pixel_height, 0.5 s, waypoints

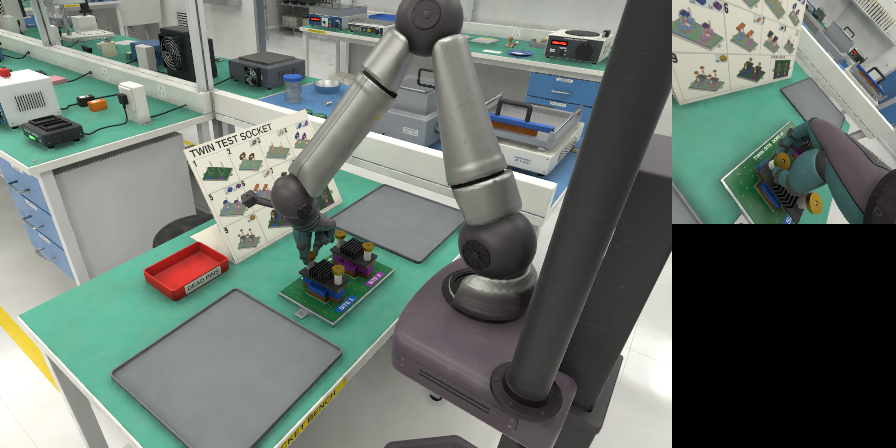R -52 579 804, -1 100 0, 30 0 95, 17, tips 15 31 124, 24 61 125, 6 65 125, -10 40 64, -21 39 57. Base. Camera 680, 1 53 85, 100 -1 0

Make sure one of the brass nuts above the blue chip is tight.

R308253100499599500484t506531486i496485494m499482492r500501494l500501496
